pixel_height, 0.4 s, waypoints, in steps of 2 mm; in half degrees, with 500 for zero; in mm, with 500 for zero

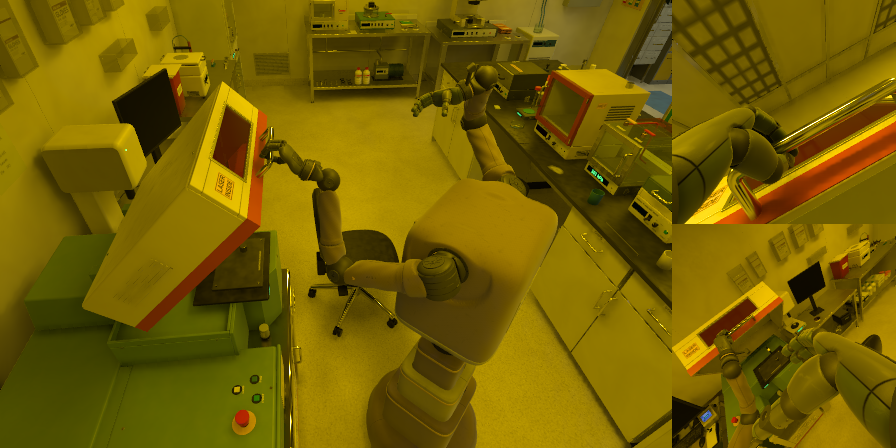R 296 503 1125, -54 42 -73, -72 23 66, 83, tips 17 -11 104, 26 92 107, 7 92 107. L -204 576 986, -97 19 16, 20 98 4, 0, tips 17 -36 103, 26 -43 105, 7 -42 105. Camera 2215, 1 65 76, 100 -1 0

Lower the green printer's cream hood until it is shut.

R430111856500500500500 L291189753500501501500t504475487i500518488m500509495
